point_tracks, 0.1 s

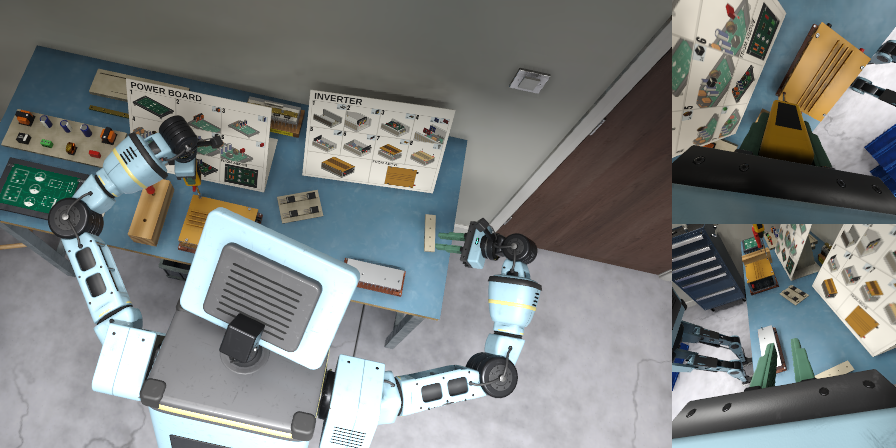R 280 46 1577, -81 -7 58, 32 -89 33, 21. L -391 -140 1612, -8 34 94, 7 94 -34, 42. Base. Camera 1738, 6 -34 -94
0: (484.3, 244.9, 1.507)
1: (439.0, 247.5, 1.570)
2: (443.1, 233.6, 1.584)
10: (183.3, 151.1, 1.499)
11: (190.2, 181.8, 1.601)
12: (190.6, 160.9, 1.622)
base: (0.000, 0.000, 0.000)

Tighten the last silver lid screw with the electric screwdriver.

0: (484.4, 245.0, 1.507)
1: (439.0, 247.6, 1.570)
2: (443.1, 233.7, 1.584)
10: (183.2, 150.8, 1.498)
11: (190.2, 179.9, 1.601)
12: (190.5, 162.4, 1.619)
